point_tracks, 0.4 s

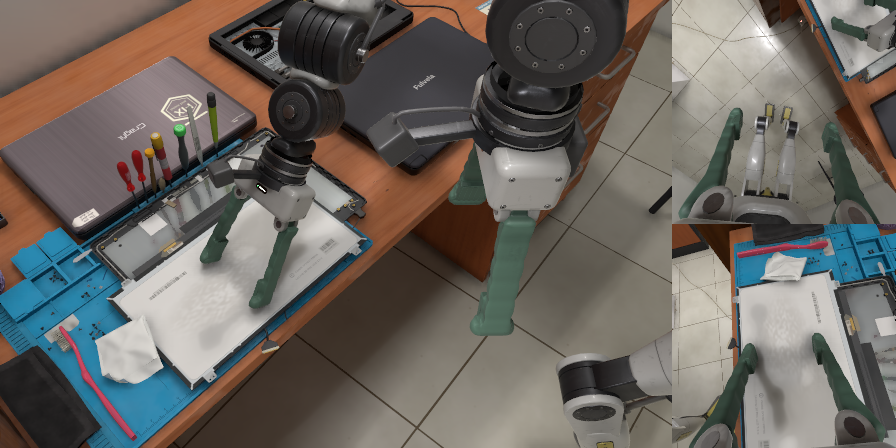R -135 68 850, -41 83 39, -72 -55 42, 87. L 127 26 552, 0 61 79, -2 -79 61, 124. Camera 747, 0 -61 -79
0: (267.7, 199.1, 0.803)
1: (262.0, 297.0, 0.828)
2: (210.6, 250.8, 0.873)
10: (508.5, 158.0, 0.457)
11: (466.7, 191.0, 0.596)
12: (492.5, 325.4, 0.507)

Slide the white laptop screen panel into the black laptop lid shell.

0: (263.2, 189.8, 0.815)
1: (258.2, 286.8, 0.839)
2: (207.8, 241.9, 0.885)
10: (507.9, 157.7, 0.457)
11: (466.3, 190.7, 0.596)
12: (492.0, 325.0, 0.507)
